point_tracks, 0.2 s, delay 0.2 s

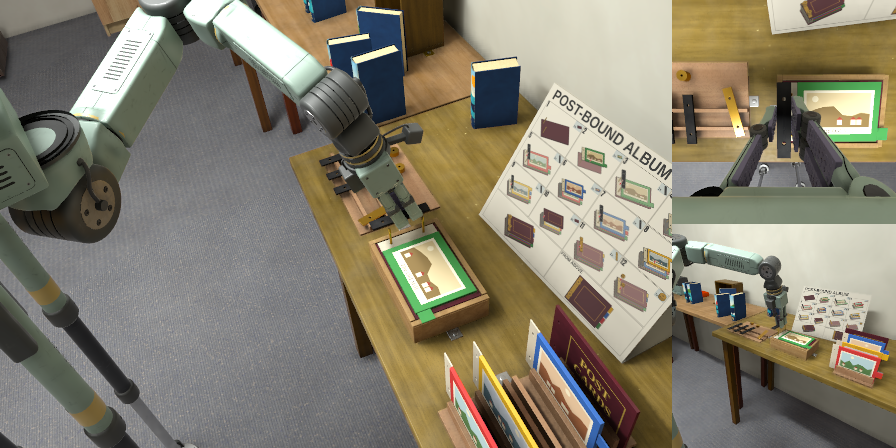R 106 -25 999, 44 54 71, 31 65 -69, 18. Camera 817, -15 -69 -71
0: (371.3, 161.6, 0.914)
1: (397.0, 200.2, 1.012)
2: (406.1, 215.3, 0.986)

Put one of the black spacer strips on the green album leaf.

0: (377.1, 167.3, 0.912)
1: (404.8, 208.9, 1.005)
2: (409.7, 216.9, 0.991)
